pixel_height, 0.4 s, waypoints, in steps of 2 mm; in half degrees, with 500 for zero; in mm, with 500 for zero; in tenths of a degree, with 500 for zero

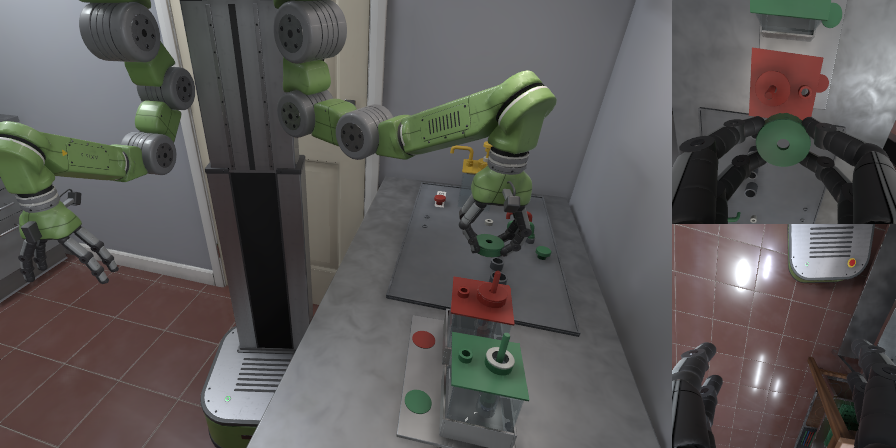R -530 482 627, 0 100 0, 100 0 -5, 126, tips 18 -74 147, 18 74 147, -18 74 147, -18 -74 147. L 276 410 609, 0 100 1, -98 0 19, 34, tips 19 24 146, 18 -26 146, -18 -23 146, -18 22 146. Base. Camera 1454, -1 52 86, 100 1 0

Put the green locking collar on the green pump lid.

R070270486500500500500 L509276528499521500485t499473488i502539481m502537481r502463482 B500500500
